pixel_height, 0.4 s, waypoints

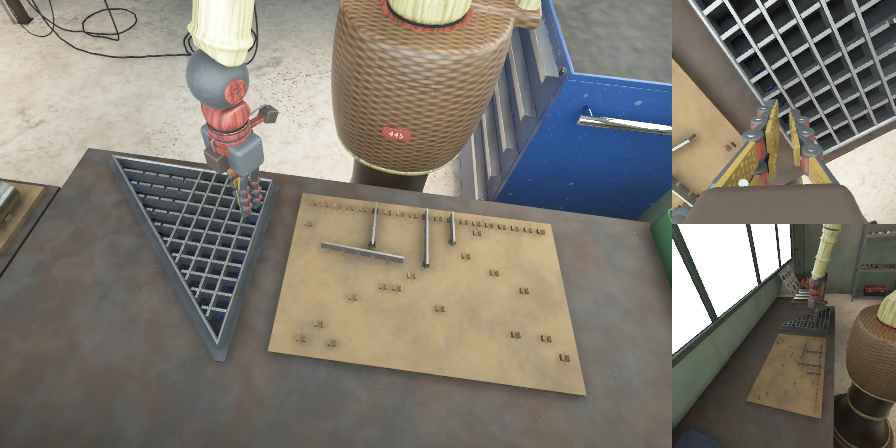R -147 627 474, -1 100 1, -78 -1 62, 12. Camera 714, 3 83 56, 100 -4 0

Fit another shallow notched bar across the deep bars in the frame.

R307218087499575500500
